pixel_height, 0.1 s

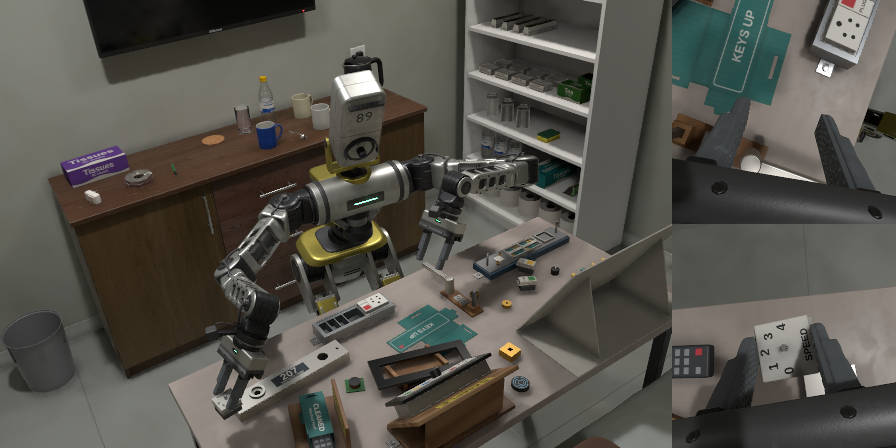R -317 980 948, -46 81 -37, -62 1 78, 44. L 163 957 1356, -38 86 -35, -66 1 75, 56. Base. Camera 1084, -4 52 85, 100 9 0

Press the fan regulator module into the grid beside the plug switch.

R243377115501502500490 L448254128499494501500 B500500500
